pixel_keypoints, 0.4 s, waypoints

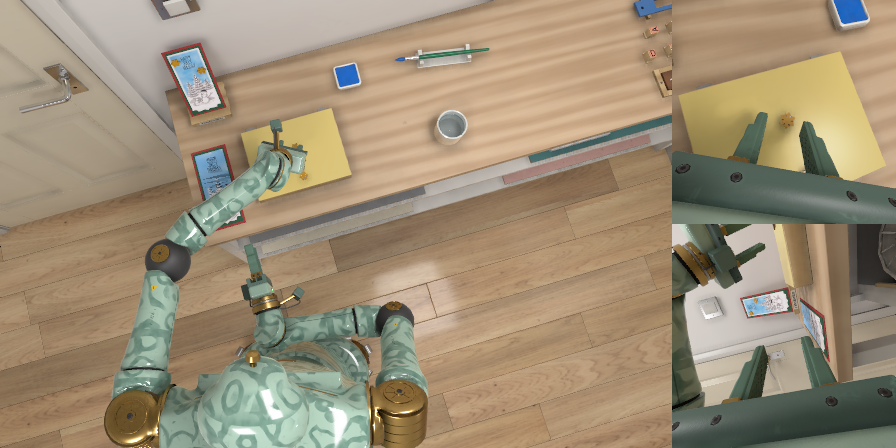R -209 67 1405, -29 -93 23, 2 23 97, 40. L -116 -194 1441, 13 -37 92, 97 24 -4, 39. Base. Camera 1471, -1 -16 -99

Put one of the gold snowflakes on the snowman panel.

R427609501413536500417542500 L446402501468387501445378501 B500500500
